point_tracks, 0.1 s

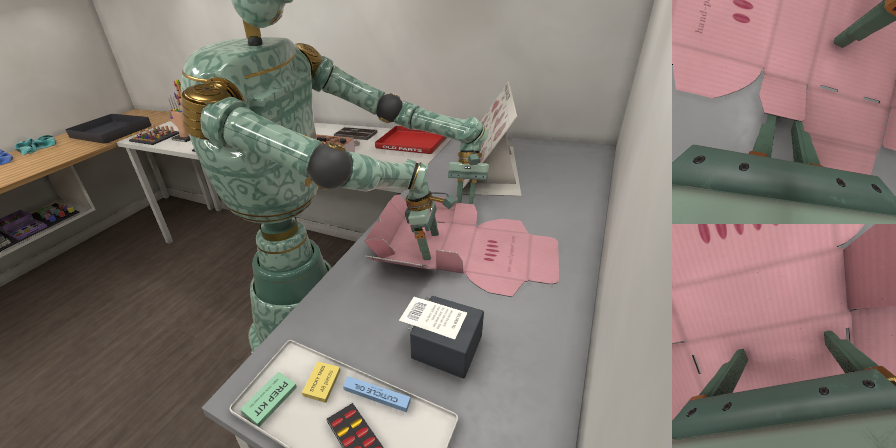R 264 53 1101, 32 85 43, -38 53 -76, 107. L 399 -67 1219, -4 98 19, -91 -11 39, 23. Base. Camera 671, -13 -84 -52
0: (419.9, 204.9, 1.050)
1: (433.9, 229.8, 1.150)
2: (425.1, 255.6, 1.053)
10: (468.0, 162.1, 1.197)
11: (457.0, 200.7, 1.228)
12: (471.4, 201.9, 1.211)
base: (0.000, 0.000, 0.000)

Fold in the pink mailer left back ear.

0: (420.1, 207.3, 1.054)
1: (433.8, 232.4, 1.154)
2: (424.9, 258.0, 1.055)
10: (467.7, 160.7, 1.170)
11: (456.0, 200.4, 1.194)
12: (470.8, 201.7, 1.178)
